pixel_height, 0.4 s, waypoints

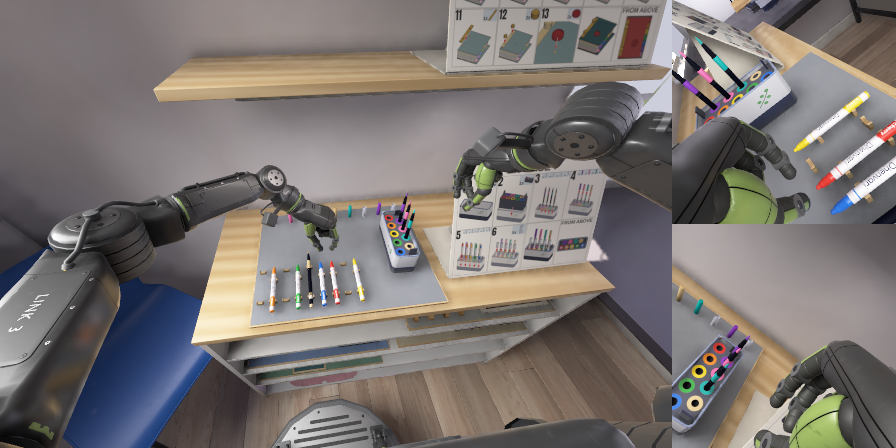R 261 311 377, 0 100 1, -14 -1 99, 13, tips 20 24 125, 21 61 126, 5 43 114, -9 34 64, -20 35 59. L -31 507 411, 10 99 -9, -99 10 1, 1, tips 22 -35 125, 21 -66 125, 5 -37 69, -9 -34 64, -20 -36 59. Base. Camera 585, 0 72 70, 100 0 0

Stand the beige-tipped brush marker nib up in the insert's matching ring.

R464196275500500500501t500501500i500500500m500500500r500500499l501499501 L306248064468486509500t500500500i500500500m500500500r500501500l501500501 B500500500
